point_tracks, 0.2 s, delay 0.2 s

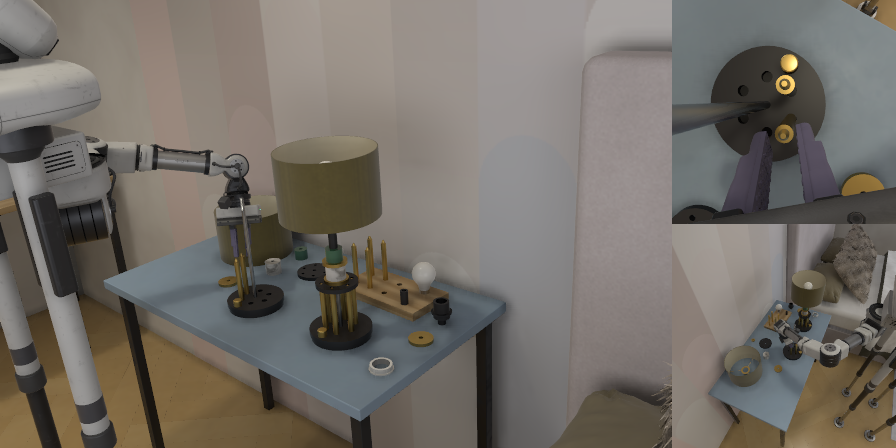R -246 74 1741, 8 100 4, -100 8 5, 21. Base. Camera 802, -8 -93 -35
0: (237.4, 205.4, 1.737)
1: (248.9, 250.5, 1.740)
2: (233.6, 251.6, 1.742)
base: (0.000, 0.000, 0.000)

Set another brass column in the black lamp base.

0: (249.6, 187.4, 1.731)
1: (263.0, 232.4, 1.734)
2: (244.2, 234.0, 1.736)
